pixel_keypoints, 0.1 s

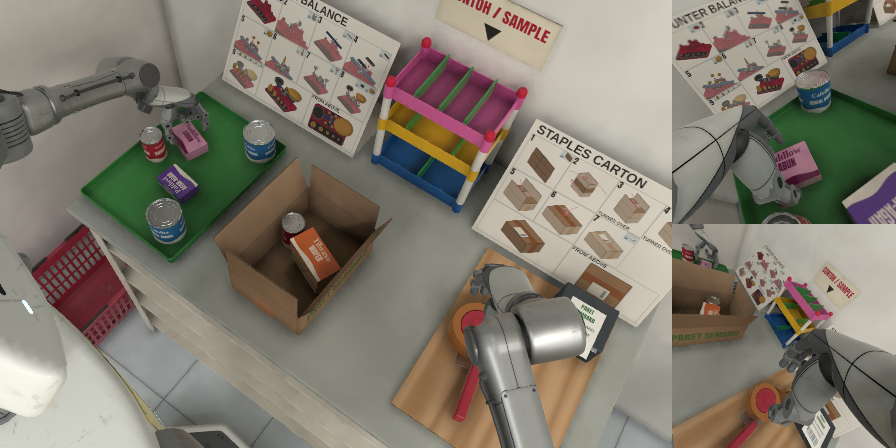R 244 144 981, -6 50 86, 2 -86 51, 59, tips 12 13 134, 25 88 136, 7 89 136, -12 89 131. L -360 -222 1443, 5 69 72, -77 49 -41, 47, tips 11 -7 134, 16 -94 135, 7 -47 80, -11 -43 71. Base. Camera 2024, 6 -50 -86

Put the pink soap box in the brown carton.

R667582500647663499642593501t500500500i500500500r500500500 L342310511343378512365363510t499500500i500500500m500500500r500500500 B500500500
